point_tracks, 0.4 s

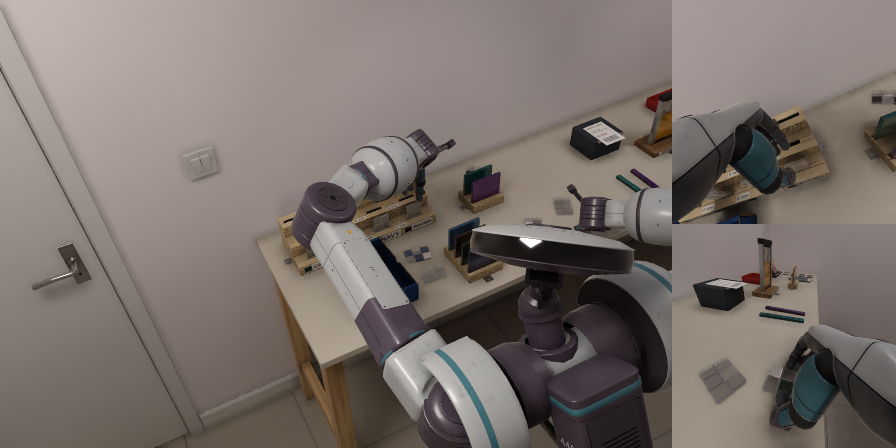R 771 2 1892, -6 38 92, 92 -33 19, 24, tips 24 26 134, 25 88 135, 9 54 86. L 230 -99 1880, 23 73 64, 50 48 -72, 33, tips 21 -30 153, 30 -84 155, 6 -83 155. Base. Camera 1361, -11 -73 -67
0: (609.8, 207.5, 1.782)
1: (585.3, 226.2, 1.888)
2: (597.7, 221.2, 1.896)
3: (0.024, 0.026, 0.134)
4: (0.025, 0.088, 0.135)
5: (0.009, 0.054, 0.086)
10: (405.7, 157.8, 1.802)
11: (417.4, 193.8, 1.860)
12: (407.0, 185.9, 1.899)
13: (0.021, -0.030, 0.153)
14: (0.030, -0.084, 0.155)
15: (0.006, -0.083, 0.155)
base: (0.000, 0.000, 0.000)

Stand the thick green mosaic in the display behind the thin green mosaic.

0: (610.7, 205.4, 1.775)
1: (587.7, 223.3, 1.883)
2: (596.0, 220.0, 1.889)
3: (0.024, 0.032, 0.131)
4: (0.026, 0.082, 0.133)
5: (0.009, 0.056, 0.081)
10: (393.6, 155.9, 1.781)
11: (415.9, 188.6, 1.829)
12: (403.8, 184.7, 1.870)
14: (0.030, -0.085, 0.155)
15: (0.006, -0.085, 0.155)
